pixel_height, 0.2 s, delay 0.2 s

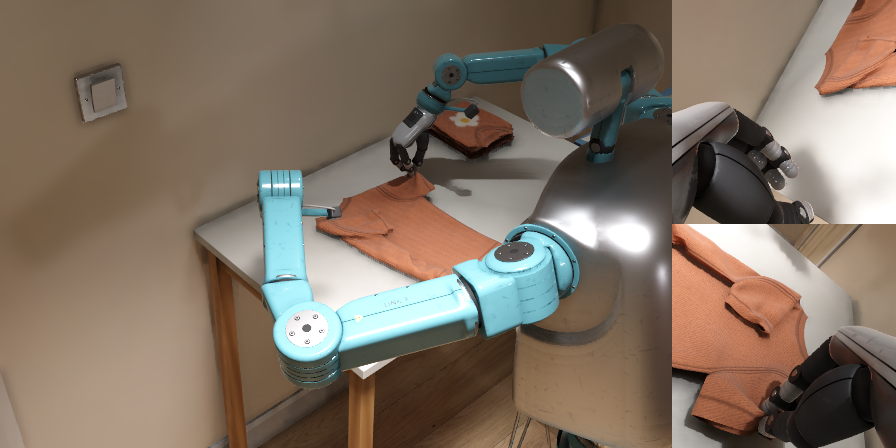R 158 1038 1561, 7 100 3, -89 8 -44, 0, tips 15 37 125, 22 49 125, 4 46 124. L -89 974 1217, 0 100 0, 16 0 -99, 23, tips 15 -28 124, 21 -66 125, 4 -66 125. Base. Camera 1097, 0 60 80, 100 0 0

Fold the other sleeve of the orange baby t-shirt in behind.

R407165074504495493500t506543476i496472484m501489493 L285246122500500500501t500500500i500499500m501500500 B500500500
